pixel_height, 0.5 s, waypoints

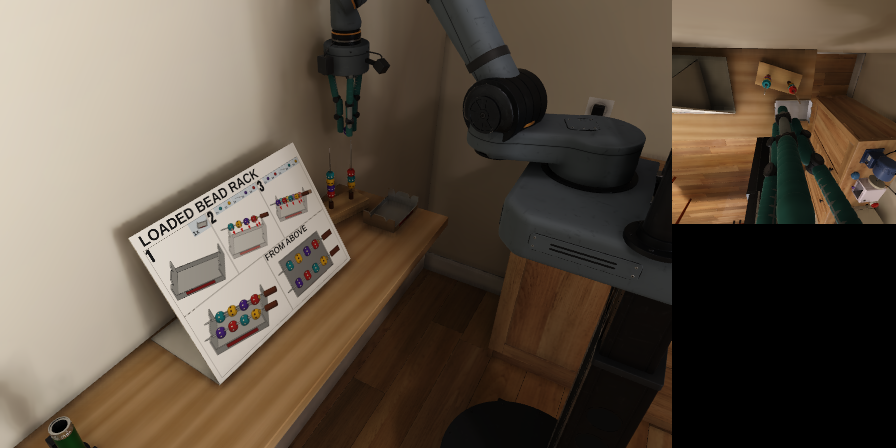R 18 476 1086, 1 100 0, -18 0 98, 19. Base. Camera 724, -1 57 82, 100 2 0

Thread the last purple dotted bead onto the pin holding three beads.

R349117257501500500494
